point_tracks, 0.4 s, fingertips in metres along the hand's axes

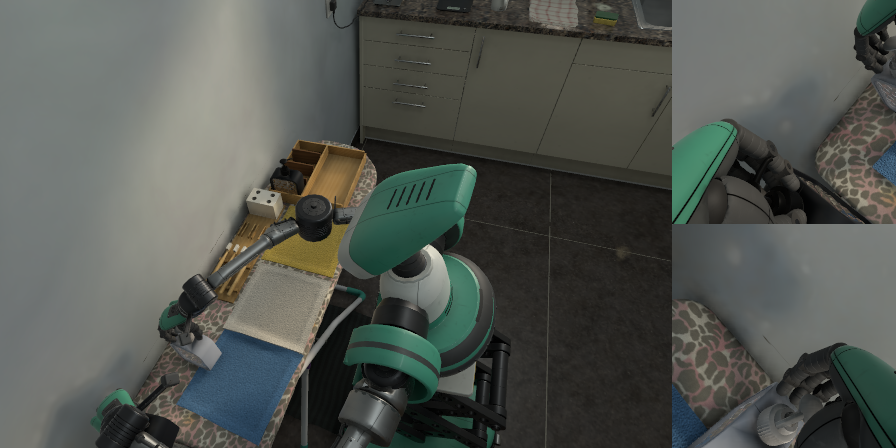R -388 291 1112, 10 64 76, -99 3 10, 53, tips 15 13 124, 21 81 125, 4 81 125, -12 81 121, -28 83 109. L -410 402 893, 4 64 76, 79 45 -42, 20, tips 15 -30 124, 22 -59 125, 4 -70 125, -12 -63 121, -27 -62 109. Base. Camera 1903, -5 -65 -76
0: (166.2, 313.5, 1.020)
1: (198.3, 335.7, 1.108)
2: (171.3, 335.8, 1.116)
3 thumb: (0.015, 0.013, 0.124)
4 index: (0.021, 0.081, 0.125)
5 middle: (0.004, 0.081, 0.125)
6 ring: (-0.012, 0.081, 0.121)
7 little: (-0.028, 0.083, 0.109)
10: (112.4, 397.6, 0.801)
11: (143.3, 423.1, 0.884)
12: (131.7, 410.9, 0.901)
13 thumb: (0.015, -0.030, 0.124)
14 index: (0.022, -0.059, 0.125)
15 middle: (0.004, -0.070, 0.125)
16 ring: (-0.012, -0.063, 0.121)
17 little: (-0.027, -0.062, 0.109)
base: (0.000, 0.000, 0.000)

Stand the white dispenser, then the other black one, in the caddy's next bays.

0: (167.1, 313.9, 1.024)
1: (197.9, 336.0, 1.112)
2: (173.2, 336.2, 1.119)
3 thumb: (0.015, 0.018, 0.124)
4 index: (0.021, 0.076, 0.125)
5 middle: (0.004, 0.076, 0.125)
6 ring: (-0.012, 0.076, 0.121)
7 little: (-0.028, 0.078, 0.109)
10: (112.5, 397.5, 0.801)
11: (141.1, 420.7, 0.887)
12: (133.8, 413.1, 0.898)
13 thumb: (0.015, -0.057, 0.114)
14 index: (0.020, -0.046, 0.120)
15 middle: (0.004, -0.060, 0.121)
16 ring: (-0.013, -0.059, 0.120)
